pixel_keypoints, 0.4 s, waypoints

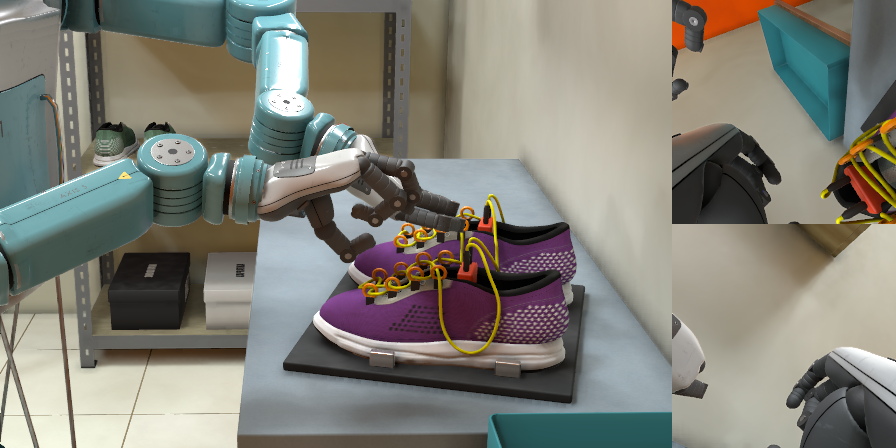R 58 8 1098, 72 62 30, 69 -61 -38, 24, tips 16 20 107, 17 75 108, 6 43 74. L 134 -7 1243, 88 29 37, -28 -29 91, 25, tips 16 -19 106, 17 -74 107, 6 -43 74. Base. Camera 555, 1 -95 -31

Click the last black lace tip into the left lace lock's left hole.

R469394500544529499571492501t500500500i500500500m500500499 L522339522598396527614410529t500500500i500500500m500500500
